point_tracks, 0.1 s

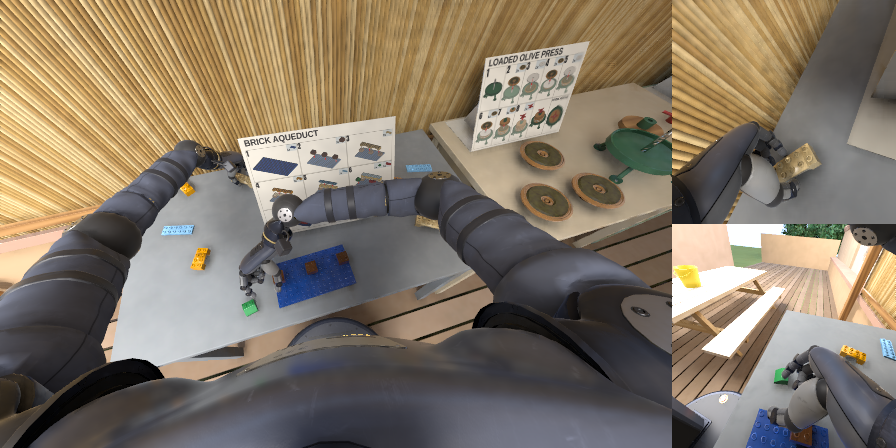R -178 167 563, 12 86 49, -97 21 -12, 29, tips 15 16 125, 15 78 125, 7 43 74, -10 40 66, -22 39 59. L -339 -169 818, 0 50 87, -37 80 -46, 23, tips 15 -20 124, 15 -74 125, 6 -43 74, -9 -40 66, -21 -39 60. Base. Head -8 60. Camera 1386, 0 -50 -87
0: (249.4, 251.1, 0.504)
1: (274.0, 287.1, 0.566)
2: (254.2, 291.8, 0.560)
3: (0.015, 0.016, 0.125)
4: (0.015, 0.078, 0.125)
5: (0.007, 0.043, 0.074)
6: (-0.010, 0.040, 0.066)
7: (-0.022, 0.039, 0.059)
10: (228.5, 151.0, 0.714)
11: (238.7, 180.8, 0.808)
12: (245.4, 172.4, 0.828)
13: (0.015, -0.020, 0.124)
14: (0.015, -0.074, 0.125)
15: (0.006, -0.043, 0.074)
16: (-0.009, -0.040, 0.066)
17: (-0.021, -0.039, 0.060)
base: (0.000, 0.000, 0.000)
head: (-0.139, 1.047)

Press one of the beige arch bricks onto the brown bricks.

0: (269.5, 243.0, 0.509)
1: (288.4, 281.9, 0.566)
2: (268.8, 284.0, 0.564)
4: (0.014, 0.077, 0.125)
7: (-0.022, 0.039, 0.060)
10: (228.2, 151.2, 0.715)
11: (238.8, 180.5, 0.810)
12: (244.8, 173.1, 0.827)
13: (0.015, -0.024, 0.124)
14: (0.015, -0.071, 0.125)
17: (-0.021, -0.039, 0.059)
head: (-0.139, 1.046)
